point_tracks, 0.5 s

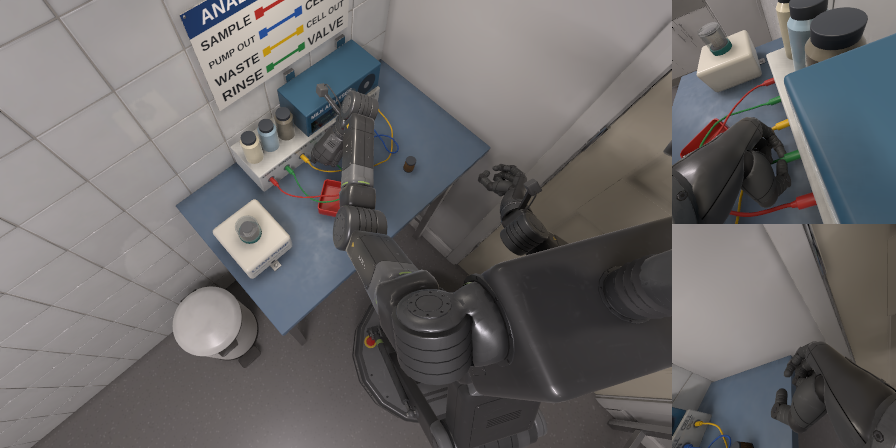R 382 -137 953, -53 -55 65, 85 -39 36, 10, tips 17 30 106, 17 65 108, 7 44 74, -10 41 65, -22 39 59. L -37 -205 1086, -7 -1 100, 65 -76 4, 0, tips 14 -39 105, 19 -54 109, 7 -45 63, -10 -43 56, -22 -42 51. Base. Camera 958, 1 -38 -93
0: (527.3, 192.4, 0.876)
1: (482.4, 170.6, 0.948)
2: (490.6, 166.6, 0.959)
3: (0.017, 0.030, 0.106)
4: (0.017, 0.065, 0.108)
5: (0.007, 0.044, 0.074)
6: (-0.010, 0.041, 0.065)
7: (-0.022, 0.039, 0.059)
10: (323.8, 143.1, 0.966)
11: (324.4, 149.0, 1.087)
12: (319.9, 154.2, 1.086)
13: (0.014, -0.039, 0.105)
14: (0.019, -0.054, 0.109)
15: (0.007, -0.045, 0.063)
16: (-0.010, -0.043, 0.056)
17: (-0.022, -0.042, 0.051)
base: (0.000, 0.000, 0.000)

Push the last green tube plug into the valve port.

0: (526.8, 192.1, 0.876)
1: (481.9, 170.4, 0.949)
2: (490.3, 166.4, 0.959)
6: (-0.010, 0.041, 0.066)
10: (323.6, 142.3, 0.965)
11: (324.1, 148.0, 1.085)
12: (319.6, 153.3, 1.085)
13: (0.019, -0.051, 0.098)
14: (0.023, -0.038, 0.098)
16: (-0.010, -0.043, 0.055)
